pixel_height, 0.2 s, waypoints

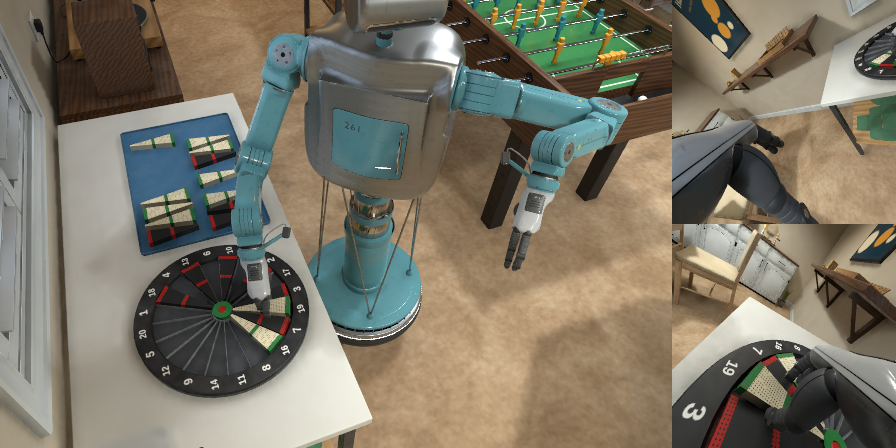R -138 1103 716, 12 99 0, 5 0 -100, 19, tips 15 25 124, 15 72 125, 7 45 62. L 416 878 737, 0 100 0, 32 0 95, 96, tips 15 12 123, 21 -106 124, 4 -106 125. Base. Camera 1149, 2 74 67, 100 -3 0

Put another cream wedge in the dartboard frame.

R267303048500500500501t500499500i500500500m500500500 L513243271 B500500500
